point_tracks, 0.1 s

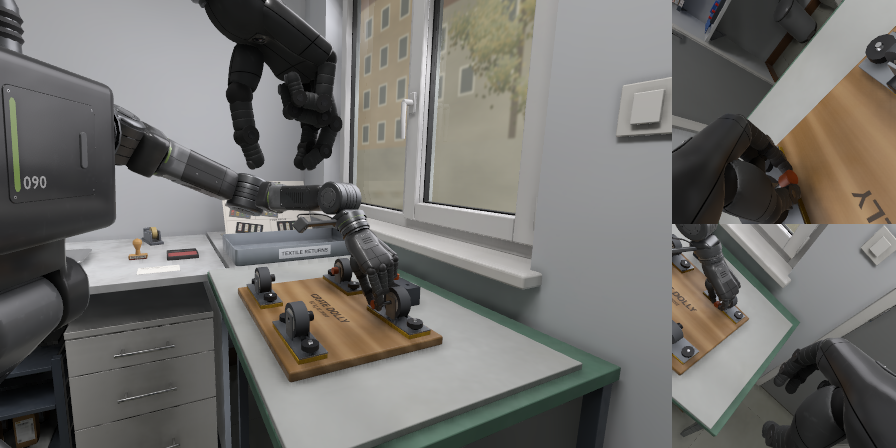R -51 -66 338, -2 99 15, 81 -8 58, 37, tips 15 21 124, 24 72 125, 6 73 125, -10 40 66, -22 39 59. L 75 151 694, 19 95 25, -43 -15 89, 3, tips 15 -35 124, 16 -60 125, 6 -45 62, -10 -43 56, -22 -42 51. Base. Camera 335, 2 -99 -15
0: (280.0, 17.2, 0.320)
1: (252.5, 152.2, 0.322)
2: (306.5, 154.4, 0.355)
3: (0.015, 0.021, 0.124)
4: (0.024, 0.072, 0.125)
5: (0.006, 0.073, 0.125)
6: (-0.010, 0.040, 0.066)
7: (-0.022, 0.039, 0.059)
10: (363.2, 243.0, 0.665)
11: (370.4, 298.7, 0.705)
12: (376.6, 302.7, 0.684)
13: (0.015, -0.035, 0.124)
14: (0.016, -0.060, 0.125)
15: (0.006, -0.045, 0.062)
16: (-0.010, -0.043, 0.056)
17: (-0.022, -0.042, 0.051)
base: (0.000, 0.000, 0.000)

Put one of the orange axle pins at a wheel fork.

0: (279.6, 17.0, 0.320)
1: (252.2, 152.1, 0.322)
2: (306.2, 154.3, 0.354)
3: (0.014, 0.021, 0.124)
4: (0.024, 0.072, 0.126)
5: (0.006, 0.072, 0.125)
7: (-0.021, 0.039, 0.059)
10: (364.1, 243.0, 0.666)
11: (371.6, 298.9, 0.704)
12: (376.9, 302.4, 0.686)
13: (0.019, -0.067, 0.108)
14: (0.022, -0.028, 0.109)
16: (-0.011, -0.042, 0.056)
17: (-0.022, -0.042, 0.050)
